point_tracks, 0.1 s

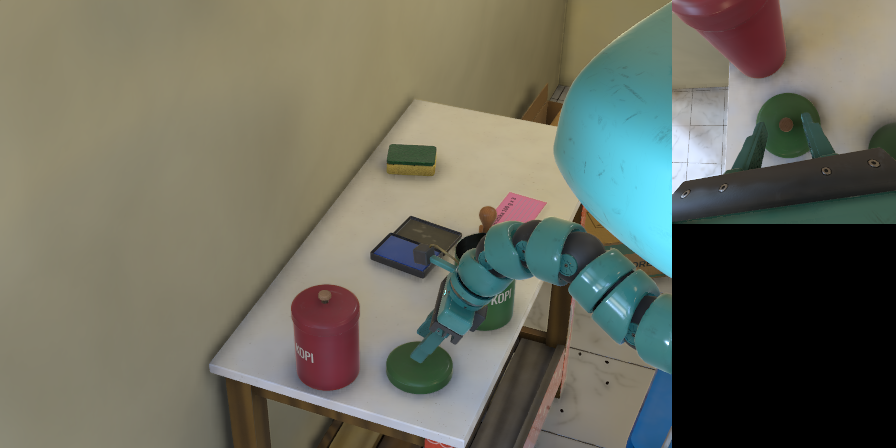R 133 181 1717, -46 65 61, 23 -58 78, 46. Camera 1921, -3 -81 -59
0: (463.4, 293.3, 1.643)
1: (418.4, 355.3, 1.691)
2: (425.6, 327.1, 1.742)

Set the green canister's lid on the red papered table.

0: (471.3, 272.0, 1.618)
1: (425.3, 335.6, 1.665)
2: (432.5, 307.5, 1.717)
